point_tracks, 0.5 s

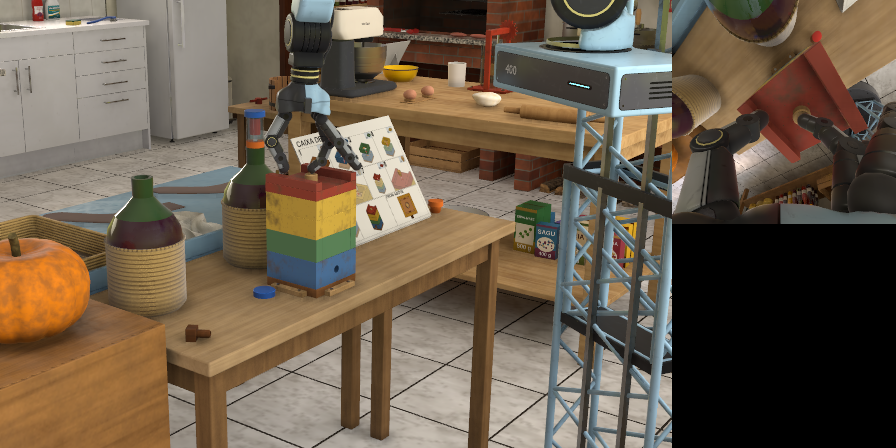R -79 -129 2138, -7 96 27, 98 1 21, 38, tips 0 -33 175, 30 124 157, 0 29 176, -30 120 161. Base. Camera 752, 1 -96 -28
0: (301.6, 107.4, 2.105)
1: (284.6, 162.4, 2.132)
2: (311.3, 163.1, 2.144)
3: (0.000, -0.033, 0.175)
4: (0.030, 0.124, 0.157)
5: (0.000, 0.029, 0.176)
6: (-0.030, 0.120, 0.161)
base: (0.000, 0.000, 0.000)

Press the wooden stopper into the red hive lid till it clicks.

0: (300.5, 98.1, 2.097)
1: (280.3, 153.2, 2.122)
2: (312.3, 154.4, 2.137)
3: (0.000, -0.035, 0.176)
4: (0.030, 0.124, 0.158)
5: (0.000, 0.039, 0.182)
6: (-0.030, 0.122, 0.159)
